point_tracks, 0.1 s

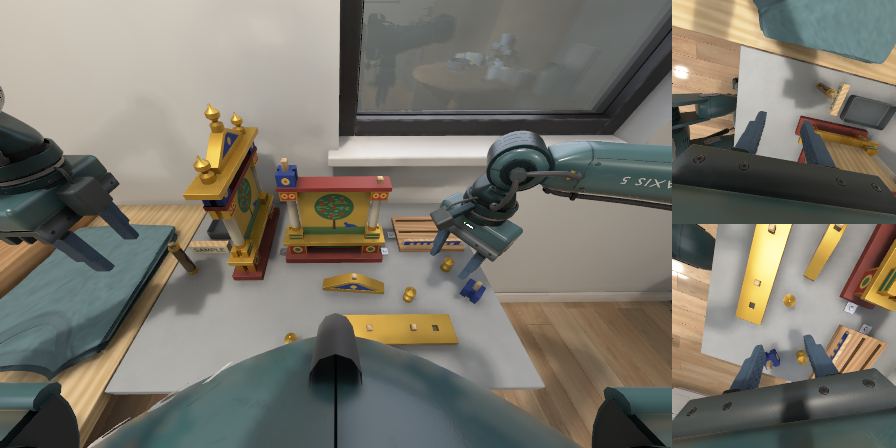R 220 70 431, -5 72 69, -57 -59 58, 54. L -328 34 332, 0 70 71, -1 -71 70, 48. Base. Head 0 46. Camera 492, 0 -70 -72
0: (480.5, 212.3, 0.348)
1: (467.0, 273.3, 0.410)
2: (433.6, 246.8, 0.453)
10: (35.9, 177.7, 0.246)
11: (128.0, 229.3, 0.355)
12: (96.5, 265.8, 0.308)
base: (0.000, 0.000, 0.000)
head: (-0.001, 0.798)

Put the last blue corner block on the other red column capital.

0: (499.3, 225.2, 0.366)
1: (485.7, 280.2, 0.430)
2: (450.4, 255.6, 0.471)
10: (36.0, 177.5, 0.246)
11: (128.1, 229.1, 0.355)
12: (96.5, 265.6, 0.308)
